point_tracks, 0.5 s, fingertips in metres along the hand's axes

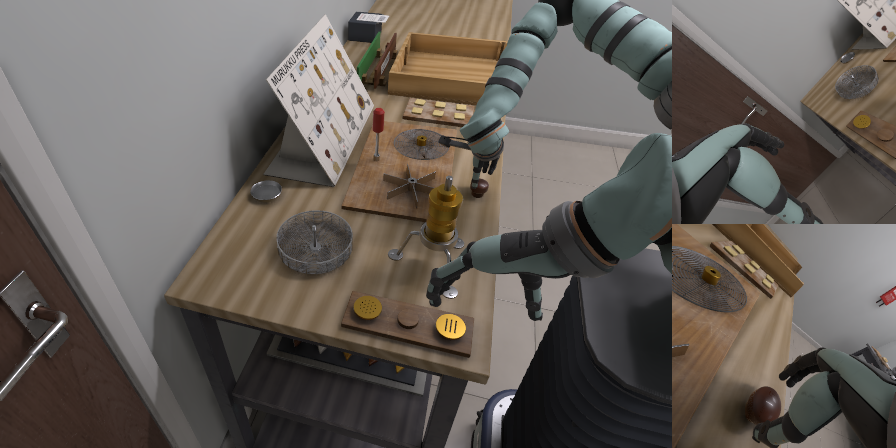R 340 -111 1078, 2 73 68, 60 -55 58, 56, tips 13 5 105, 18 73 106, 4 74 105. L 157 81 483, 2 73 68, 96 18 -22, 81, tips 13 10 103, 18 -89 104, 3 -90 105. Base. Camera 709, -2 -73 -68
0: (490.8, 130.8, 0.997)
1: (473.4, 183.7, 1.056)
2: (486.8, 167.7, 1.100)
3 thumb: (0.013, 0.005, 0.105)
4 index: (0.018, 0.073, 0.106)
5 middle: (0.004, 0.074, 0.105)
10: (513.1, 215.3, 0.401)
11: (535.3, 311.4, 0.472)
12: (436.3, 290.4, 0.494)
13 thumb: (0.013, 0.010, 0.103)
14 index: (0.018, -0.089, 0.104)
15 middle: (0.003, -0.090, 0.105)
base: (0.000, 0.000, 0.000)

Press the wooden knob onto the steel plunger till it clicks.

0: (488.7, 139.2, 1.011)
1: (471.7, 190.9, 1.070)
2: (484.8, 174.7, 1.115)
3 thumb: (0.013, 0.005, 0.104)
5 middle: (0.004, 0.073, 0.106)
10: (512.9, 215.4, 0.401)
11: (535.1, 311.5, 0.472)
12: (436.2, 290.4, 0.494)
